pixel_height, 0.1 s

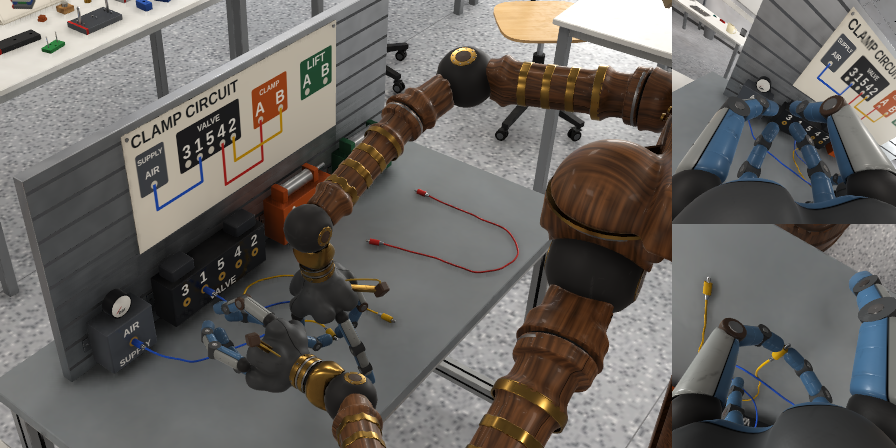R 1 1213 1229, 16 99 7, -84 17 -52, 8, tips 0 -14 161, 117 0 176, 0 13 161, -121 0 174. L -189 1079 1132, -76 5 64, 8 -98 16, 30, tips 0 25 179, 25 0 179, 0 -25 179, -25 0 179. Base. Camera 1286, 0 61 79, 100 0 0

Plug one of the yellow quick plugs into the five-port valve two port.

R332331079506526488492t500504498i500500500m500494496r505500502 L222322207500500500501t500499500i500500500m500499500r500500500 B500500500
